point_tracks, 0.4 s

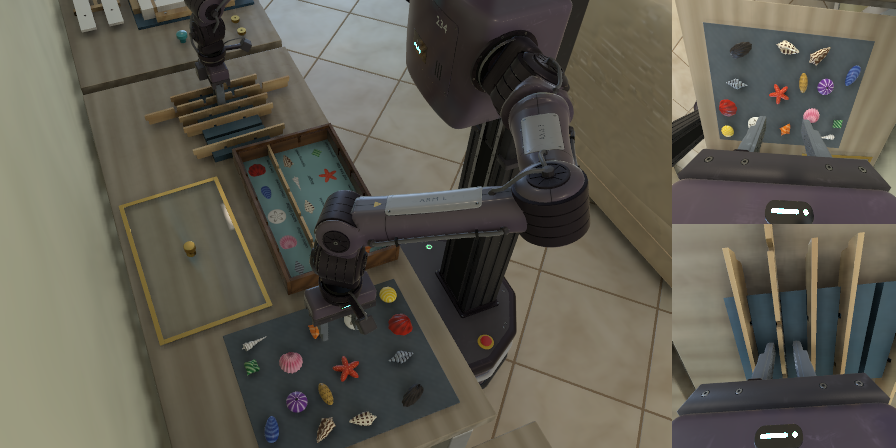R -306 -333 1742, -1 62 78, 40 72 -57, 26. L 7 182 1173, 0 62 78, -93 29 -23, 50. Base. Camera 1198, 0 -62 -79
0: (211.9, 58.4, 1.648)
1: (215.6, 90.5, 1.755)
2: (220.8, 101.2, 1.729)
10: (339.4, 289.4, 1.079)
11: (320.2, 332.9, 1.165)
12: (357.1, 319.9, 1.181)
base: (0.000, 0.000, 0.000)

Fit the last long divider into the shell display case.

0: (211.8, 58.3, 1.648)
1: (217.0, 93.4, 1.748)
2: (219.3, 98.0, 1.737)
10: (339.5, 289.5, 1.079)
11: (320.2, 332.9, 1.165)
12: (357.2, 319.9, 1.181)
